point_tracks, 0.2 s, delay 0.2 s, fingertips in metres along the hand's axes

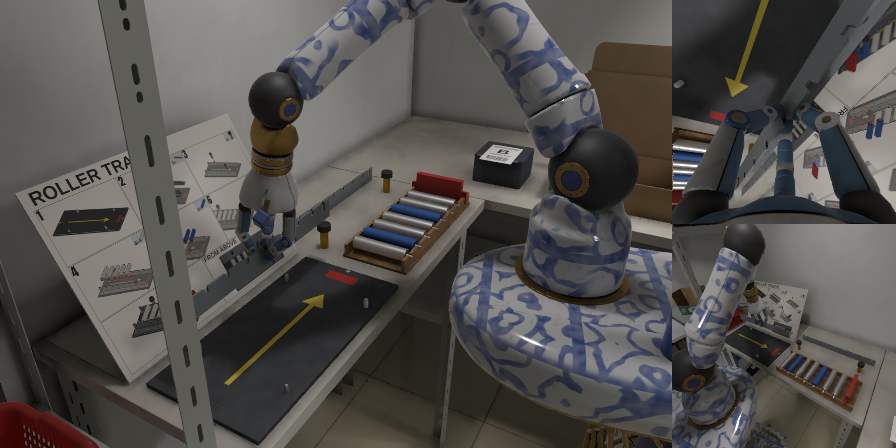R -112 42 887, -13 83 54, -84 -38 39, 0, tips 0 -8 146, 5 5 146, -5 5 146. Base. Camera 562, -2 -89 -46
0: (269.3, 183.6, 0.823)
1: (269.6, 251.6, 0.883)
2: (259.6, 246.7, 0.891)
3 thumb: (0.000, -0.008, 0.146)
4 index: (0.005, 0.005, 0.146)
5 middle: (-0.005, 0.005, 0.146)
base: (0.000, 0.000, 0.000)

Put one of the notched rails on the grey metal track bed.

0: (254.3, 211.9, 0.807)
1: (259.8, 281.8, 0.864)
2: (240.5, 271.6, 0.879)
3 thumb: (0.000, 0.012, 0.134)
4 index: (-0.017, -0.010, 0.127)
5 middle: (0.018, -0.010, 0.127)
